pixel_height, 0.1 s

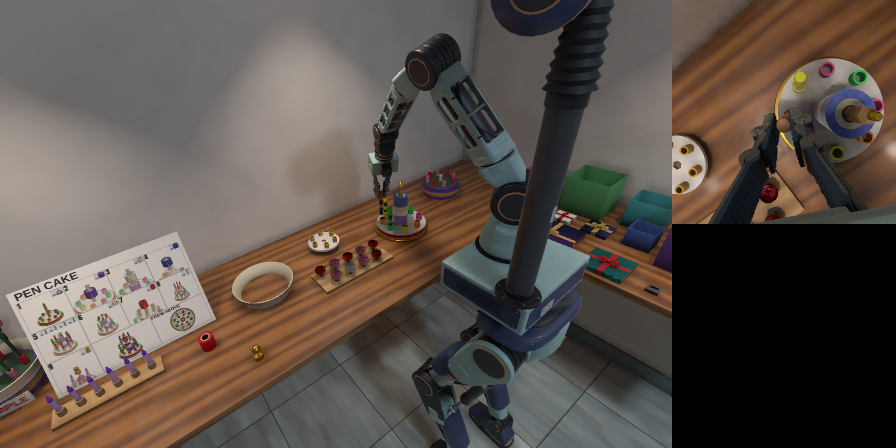R 112 600 1153, -5 95 32, 98 -1 18, 15. Base. Camera 773, -6 53 85, 99 11 0

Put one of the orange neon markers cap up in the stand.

R380194165500500500491 B500500500
